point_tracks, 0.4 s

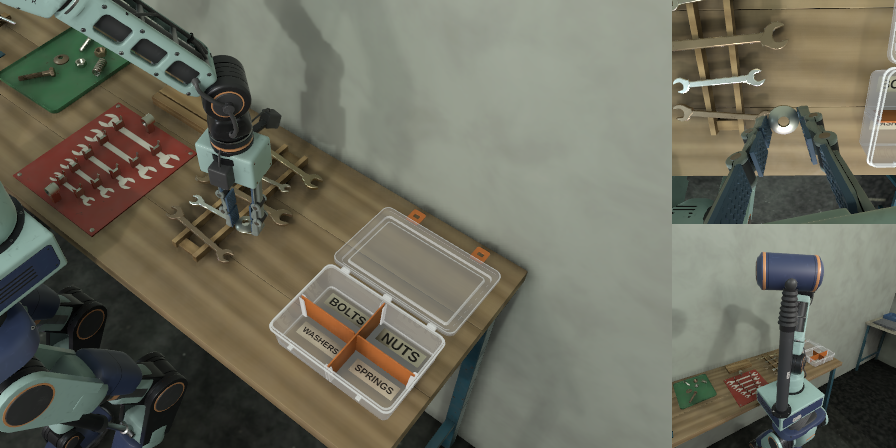R -151 -10 1190, 0 62 79, 91 32 -25, 35. Base. Camera 1851, 0 -62 -79
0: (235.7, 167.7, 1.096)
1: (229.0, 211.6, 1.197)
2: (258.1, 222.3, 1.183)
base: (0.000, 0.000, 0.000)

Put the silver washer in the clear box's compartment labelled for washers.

0: (258.9, 216.1, 1.039)
1: (260.3, 261.2, 1.136)
2: (270.8, 266.7, 1.130)
